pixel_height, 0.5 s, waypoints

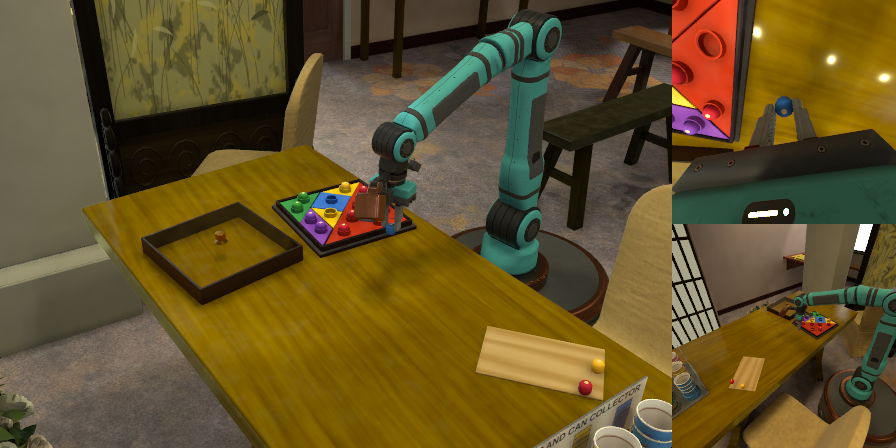R 137 946 1587, 1 100 0, 85 -1 -52, 25. Base. Camera 1041, 0 51 86, 100 0 0

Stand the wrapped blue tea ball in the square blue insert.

R346190095501500501497 B500500500
